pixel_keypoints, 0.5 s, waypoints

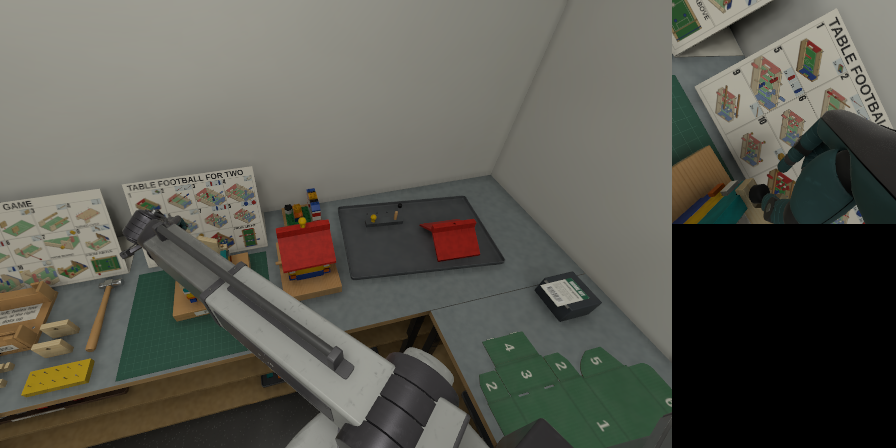R -479 64 965, 24 58 78, -51 -61 61, 10, tips 15 27 122, 16 68 123, 7 36 87, -9 31 79, -18 32 70. Base. Head -36 46. Camera 912, 0 -69 -72

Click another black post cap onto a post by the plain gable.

R320497516346533518345527512t500500500i500500500m500500500r500500499l500500500 B500500500 E501500
